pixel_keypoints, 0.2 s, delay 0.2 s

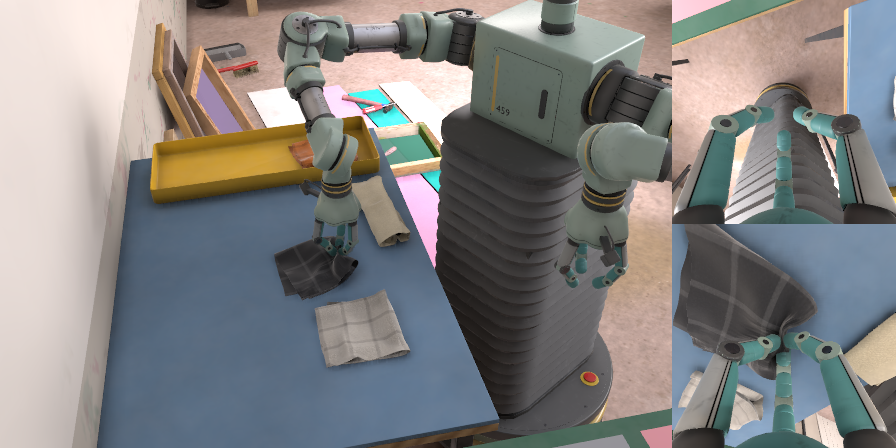R 7 51 1425, 4 79 62, 95 -22 22, 3, tips 0 -13 146, 10 2 147, -6 3 146. L 402 83 1101, 6 78 62, -91 30 -30, 27, tips 0 21 146, 18 -11 147, -19 -11 147. Base. Camera 961, -5 -78 -62

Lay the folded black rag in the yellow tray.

R496440483490514483504510484t500514493i477491485m521489486 L759488500733583499758567501t500500500i500500500m500500500 B500500500
